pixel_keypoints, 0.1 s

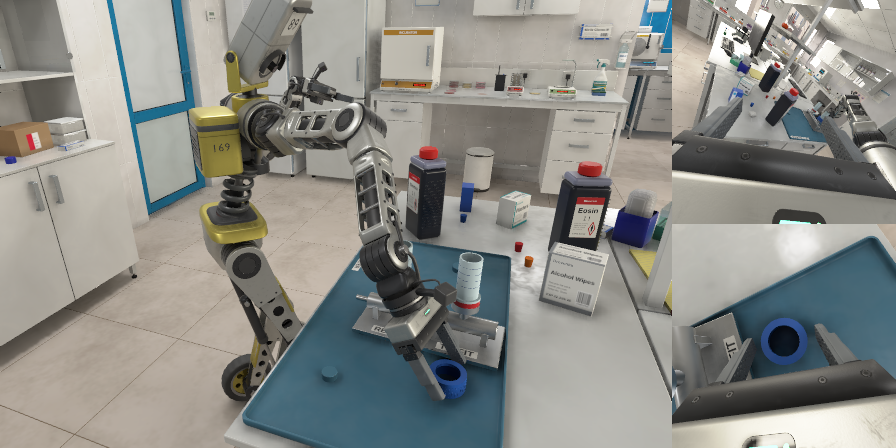R 175 237 705, 48 88 3, -56 34 -76, 82. L 10 -425 1469, 70 35 -63, -66 -4 -75, 110. Camera 532, -1 -91 -41

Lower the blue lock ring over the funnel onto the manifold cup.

R573623500617702484600742517 L478298500489299500514314500
